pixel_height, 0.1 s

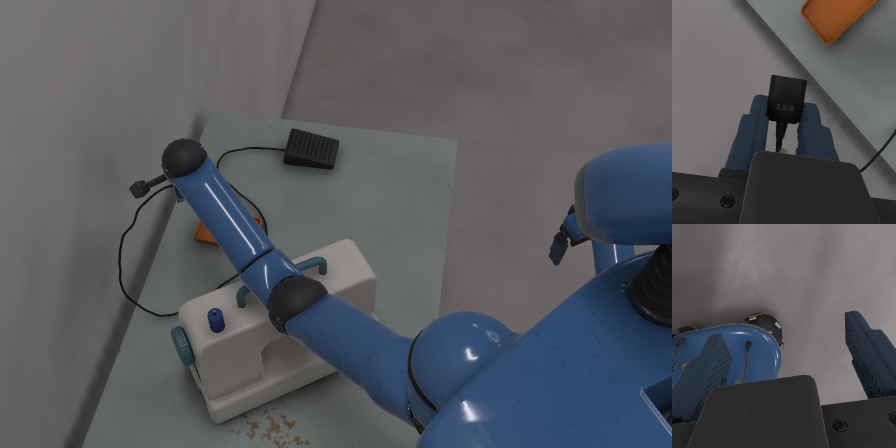R 509 1404 1055, -1 99 10, 91 -3 42, 94. L -299 1203 1068, -18 83 52, 25 55 -79, 27. Base. Camera 1500, 0 78 62, 100 0 0

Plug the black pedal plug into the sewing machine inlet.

R575247096 L168194309498507500473 B500500500
